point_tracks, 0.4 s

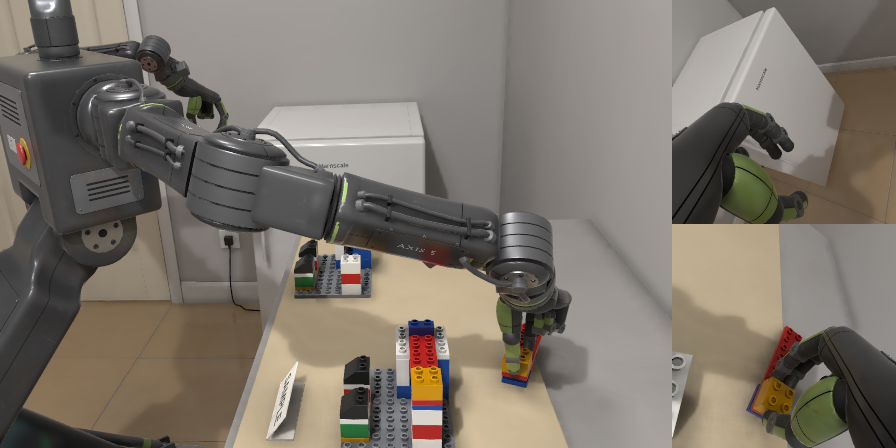R 234 166 815, 7 92 38, 45 -37 81, 26, tips 15 24 124, 24 64 125, 7 65 125, -10 43 56, -22 42 51. L -308 -222 1539, 4 93 37, -78 27 -57, 42, tips 15 -18 124, 23 -75 125, 6 -75 125, -10 -40 66, -22 -39 59. Base. Camera 1312, -5 -93 -36
0: (521.3, 268.5, 0.769)
1: (513.2, 361.9, 0.796)
2: (520.9, 342.7, 0.833)
3: (0.015, 0.024, 0.124)
4: (0.024, 0.064, 0.125)
5: (0.007, 0.065, 0.125)
6: (-0.010, 0.043, 0.056)
7: (-0.022, 0.042, 0.051)
10: (201.7, 81.4, 1.494)
11: (196.3, 133.8, 1.521)
12: (219.0, 129.1, 1.556)
13: (0.015, -0.018, 0.124)
14: (0.023, -0.075, 0.125)
15: (0.006, -0.075, 0.125)
16: (-0.010, -0.040, 0.066)
17: (-0.022, -0.039, 0.059)
base: (0.000, 0.000, 0.000)

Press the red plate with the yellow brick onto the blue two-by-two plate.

0: (520.4, 272.7, 0.771)
1: (513.7, 362.4, 0.804)
2: (518.8, 349.5, 0.829)
3: (0.017, 0.055, 0.114)
4: (0.022, 0.049, 0.120)
5: (0.006, 0.050, 0.118)
7: (-0.021, 0.042, 0.051)
10: (201.8, 81.4, 1.494)
11: (196.4, 133.8, 1.521)
12: (219.0, 129.1, 1.557)
13: (0.015, -0.019, 0.124)
15: (0.006, -0.075, 0.124)
17: (-0.021, -0.039, 0.059)
